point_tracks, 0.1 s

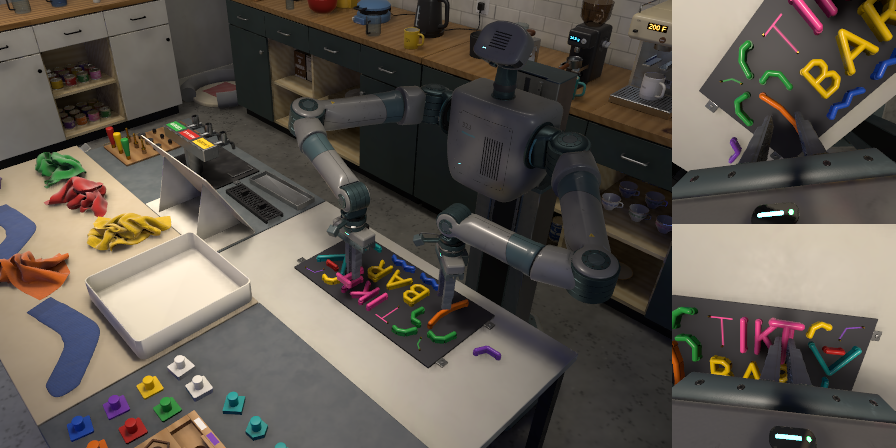R 50 141 1718, 1 82 58, -64 -44 63, 10. L 295 203 1623, 1 82 57, -6 -57 82, 41. Base. Camera 1171, -1 -82 -57
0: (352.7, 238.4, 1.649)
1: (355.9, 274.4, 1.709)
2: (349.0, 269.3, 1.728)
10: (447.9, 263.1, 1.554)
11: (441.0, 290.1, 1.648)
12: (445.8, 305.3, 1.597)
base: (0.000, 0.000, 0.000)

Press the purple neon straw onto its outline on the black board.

0: (372.7, 249.5, 1.609)
1: (374.1, 285.2, 1.671)
2: (369.2, 281.8, 1.684)
10: (471.2, 280.0, 1.500)
11: (464.8, 306.8, 1.594)
12: (467.0, 323.1, 1.544)
